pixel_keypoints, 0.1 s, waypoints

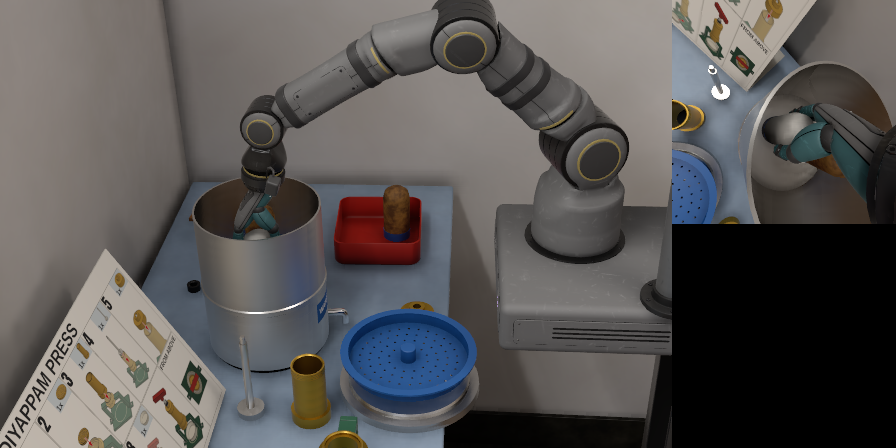R -93 43 1536, 52 76 38, -84 37 40, 53, tips 10 37 103, 19 103 97, 3 101 103. Base. Camera 1780, -5 -85 -53

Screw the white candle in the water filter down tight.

R398445507449540493424550499t502517492i499497501m500487504 B500501500
